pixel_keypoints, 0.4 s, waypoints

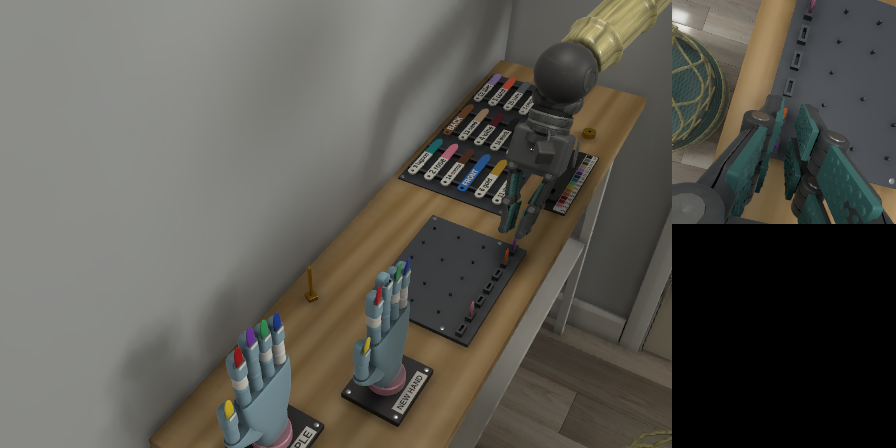R 277 -3 1063, -21 92 33, -84 -34 43, 13. Camera 791, -3 -74 -67

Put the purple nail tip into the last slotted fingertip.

R700405516686519515666508515
